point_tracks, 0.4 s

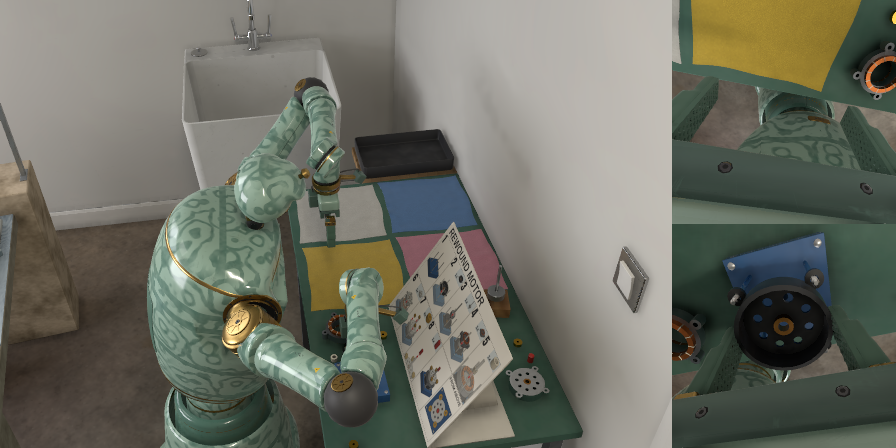R 56 290 1581, 2 77 63, 14 63 -77, 76. L -19 8 1782, 2 77 63, 13 63 -77, 110. Base. Camera 1335, -2 -77 -63
0: (360.3, 316.5, 1.505)
1: (356.7, 337.8, 1.618)
2: (363.8, 370.8, 1.545)
10: (325.8, 187.4, 1.706)
11: (330.5, 242.9, 1.732)
12: (324.3, 210.1, 1.832)
base: (0.000, 0.000, 0.000)

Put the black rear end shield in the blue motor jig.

0: (361.3, 319.5, 1.511)
1: (357.4, 342.2, 1.620)
2: (364.1, 371.7, 1.554)
